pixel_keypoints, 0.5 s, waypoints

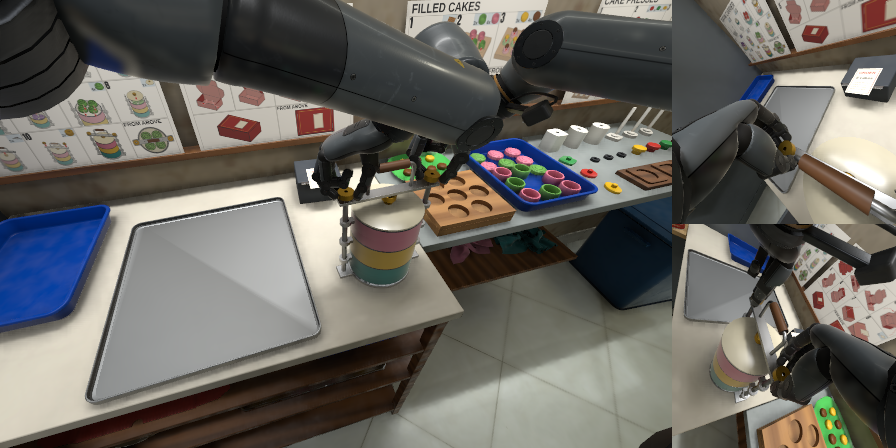R 173 -92 514, 0 72 69, -91 -29 31, 24, tips 17 25 124, 25 66 124, 6 65 125, -13 40 66. L 18 -58 477, -1 73 68, 96 19 -20, 22, tips 17 -28 124, 25 -66 125, 6 -66 125, -13 -40 67. Base. Head -7 43. Camera 511, 0 -73 -69

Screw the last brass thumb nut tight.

R613322500601425506588420495t502525493i499490497m500489495r500500495 L513342501517449503504445498t502477492i499513495m500512495r500500494 B500500500
